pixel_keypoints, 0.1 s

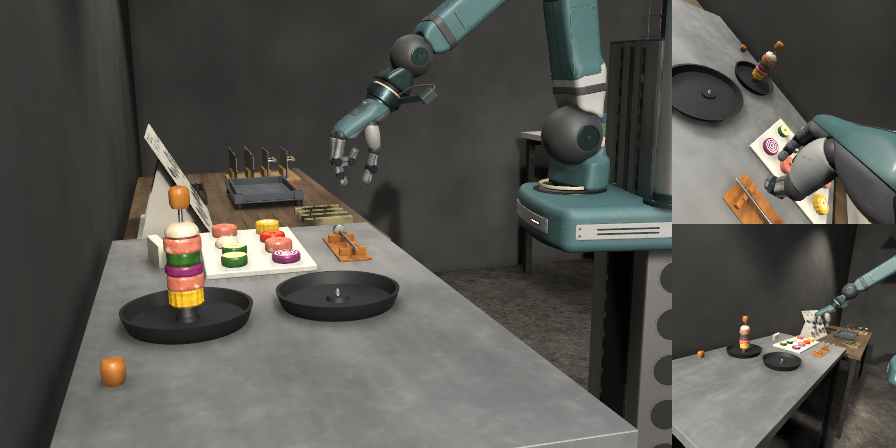R 32 -82 1307, 0 97 25, -93 9 -35, 16, tips 15 24 125, 15 67 126, 6 44 74. Base. Camera 1200, -3 -98 -21

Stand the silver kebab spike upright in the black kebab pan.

R513339537518436536505439540t500509500i500494500m500500500
